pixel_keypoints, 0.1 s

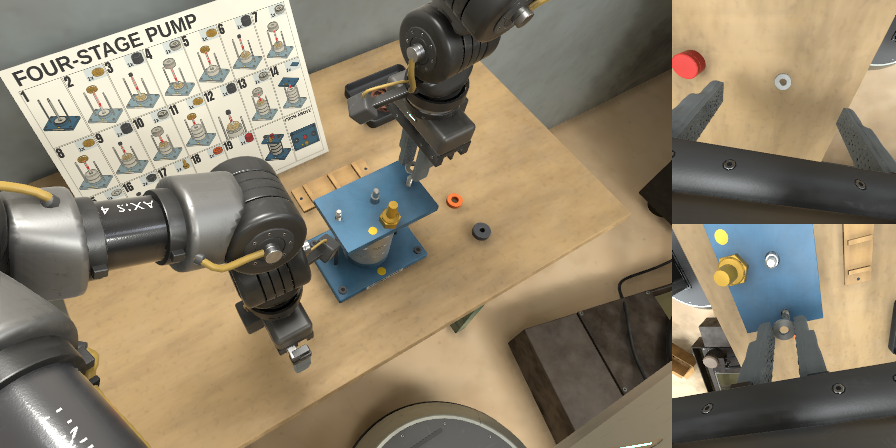R 104 -81 653, -2 49 87, -50 -76 41, 21. L -76 142 679, -3 49 87, 50 76 -41, 110. Camera 739, 3 -49 -87

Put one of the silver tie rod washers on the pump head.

R593327525582429525570406517 L437616533465720530424604527
